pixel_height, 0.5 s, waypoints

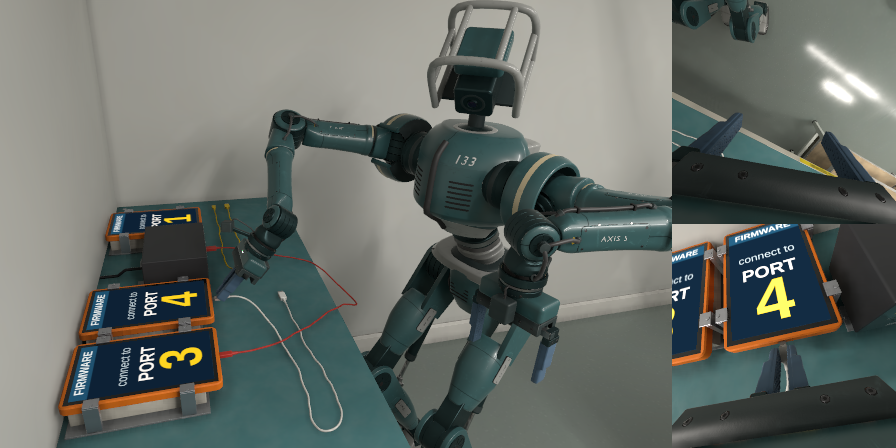R -230 608 959, -60 78 -18, -29 1 96, 11. L 291 503 646, 0 100 0, 58 0 -81, 110. Base. Camera 666, 2 41 91, 100 -4 0

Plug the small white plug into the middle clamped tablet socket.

R216292059500500501489 L504352162 B500500500
